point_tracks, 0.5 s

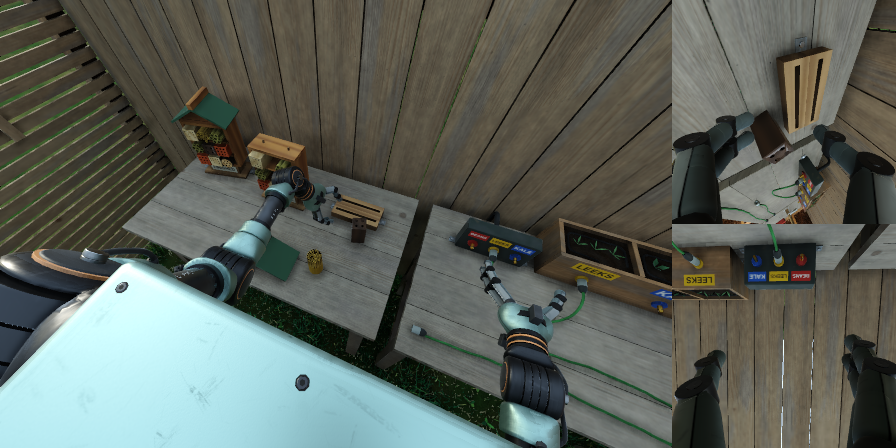R 414 129 570, 45 -55 70, -89 -34 31, 126, tips 0 -75 146, 12 74 147, -12 74 147. L -9 -53 901, 53 30 80, 45 -89 3, 65, tips 0 42 146, 12 -41 147, -12 -41 146. Base. Camera 841, 0 -56 -83
0: (523.9, 325.4, 0.486)
1: (558.2, 294.7, 0.547)
2: (485.2, 268.1, 0.593)
3: (0.000, -0.075, 0.146)
4: (0.012, 0.074, 0.147)
5: (-0.012, 0.074, 0.147)
10: (312.0, 194.9, 0.805)
11: (337.9, 197.3, 0.902)
12: (326.9, 218.8, 0.899)
13: (0.000, 0.042, 0.146)
14: (0.012, -0.041, 0.147)
15: (-0.012, -0.041, 0.146)
base: (0.000, 0.000, 0.000)

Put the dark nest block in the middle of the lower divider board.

0: (524.2, 325.7, 0.485)
1: (558.5, 294.9, 0.547)
2: (485.4, 268.3, 0.593)
10: (330.3, 193.1, 0.787)
11: (349.4, 203.6, 0.894)
12: (347.3, 224.5, 0.849)
